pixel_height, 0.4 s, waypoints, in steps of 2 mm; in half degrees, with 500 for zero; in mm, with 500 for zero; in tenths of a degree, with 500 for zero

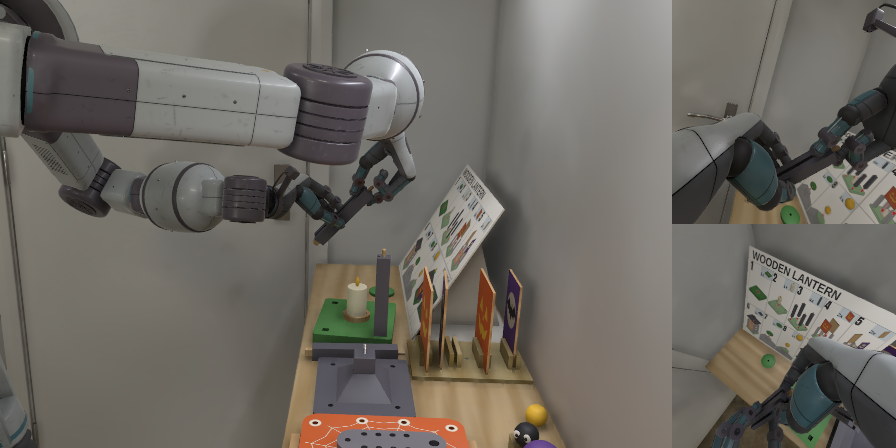R 69 328 1390, -60 78 19, 80 57 19, 9, tips 21 37 153, 24 77 154, 9 55 83. L 9 379 1405, 78 56 28, 11 32 -94, 24, tips 21 -34 153, 31 -78 155, 6 -79 154. Base. Camera 1414, 1 27 96, 100 -2 0

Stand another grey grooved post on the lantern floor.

R364193543500500500491t501513497i502488496m500501497 L329210522500500500510t500505500i500492500m500493500 B500500500
